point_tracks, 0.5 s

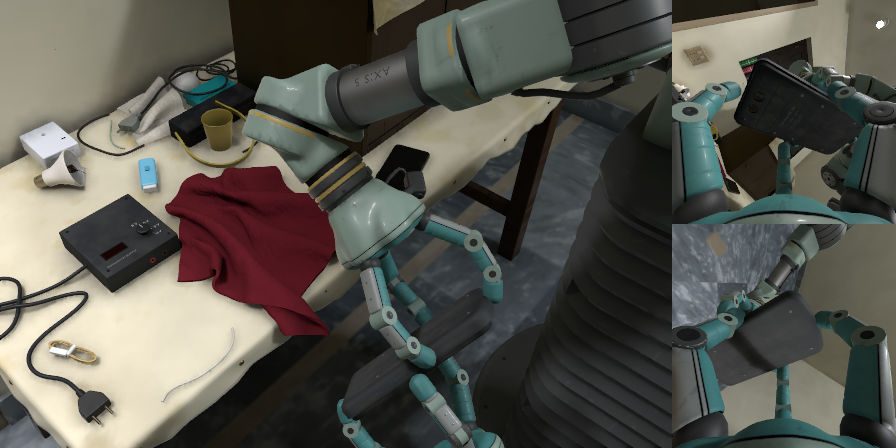R 106 90 623, 62 78 3, 23 -15 -96, 87, tips 0 -56 146, 41 22 146, -46 25 147. L 62 153 646, -58 -81 -5, 25 -12 -96, 105, tips 0 61 147, 52 -30 146, -52 -30 146. Camera 1431, 1 -72 -70
0: (368.4, 218.1, 0.620)
1: (426.3, 318.5, 0.675)
2: (471.8, 317.4, 0.572)
3: (0.000, -0.056, 0.146)
4: (0.041, 0.022, 0.146)
5: (-0.046, 0.025, 0.147)
10: (468.8, 477.5, 0.651)
11: (422.2, 387.7, 0.586)
12: (378.5, 373.8, 0.706)
13: (0.000, 0.061, 0.147)
14: (0.052, -0.030, 0.146)
15: (-0.052, -0.030, 0.146)

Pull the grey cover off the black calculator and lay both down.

0: (368.4, 217.8, 0.619)
1: (428.9, 318.2, 0.667)
2: (468.1, 317.2, 0.579)
3: (0.000, -0.016, 0.138)
4: (0.008, -0.002, 0.133)
5: (-0.003, -0.009, 0.127)
10: (469.1, 476.5, 0.651)
11: (415.7, 385.1, 0.599)
12: (382.5, 374.5, 0.692)
13: (0.000, 0.058, 0.147)
14: (0.047, -0.027, 0.147)
15: (-0.046, -0.026, 0.146)
